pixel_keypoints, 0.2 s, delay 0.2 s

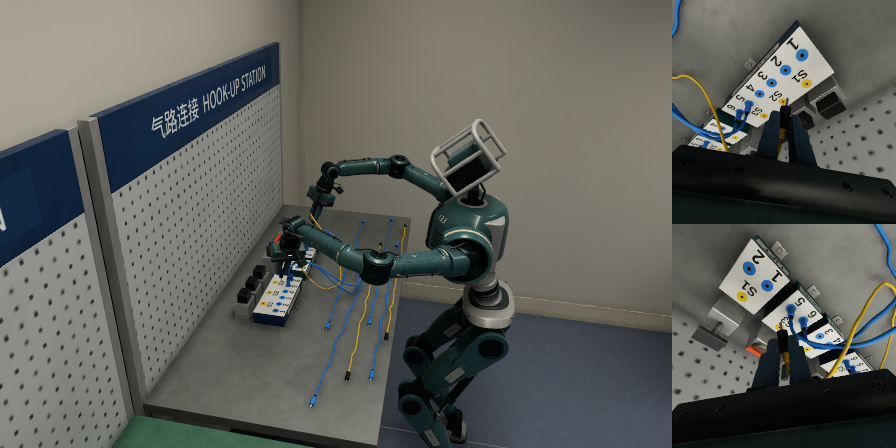R -92 -26 2114, -33 89 30, 72 45 -53, 12. L -183 157 1737, -26 71 66, -91 4 -40, 12. Base. Camera 1101, 3 -90 -44

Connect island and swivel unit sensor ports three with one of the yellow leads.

R479456505463494493466497495 L450523540438549548444547546 B500500500
